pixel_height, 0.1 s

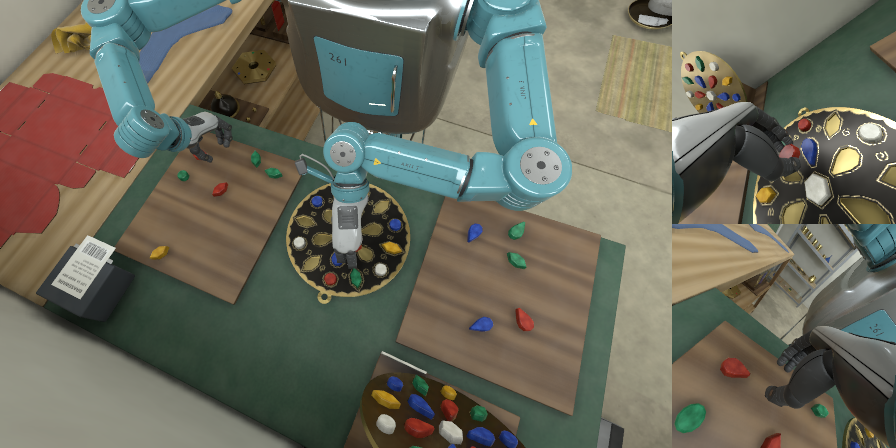R -332 674 488, 0 100 0, 50 0 87, 36, tips 16 21 124, 21 72 125, 4 72 125. L -29 677 238, 0 100 1, -2 -1 100, 19, tips 16 -28 124, 21 -62 125, 4 -63 125. Base. Camera 732, -7 92 39, 100 7 0

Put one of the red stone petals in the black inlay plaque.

R199145056500485501499t500500500i500500500m500501500 L325236046500496500485t501490498i500507498m500504499
